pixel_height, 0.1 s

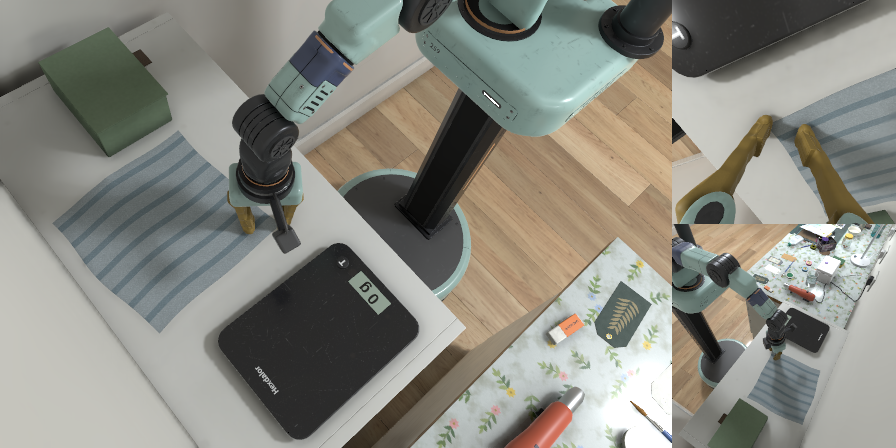R -20 711 329, 0 100 0, -100 0 -9, 30. Camera 728, 10 90 42, 99 -11 0

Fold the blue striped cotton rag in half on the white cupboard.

R265221011500500500490
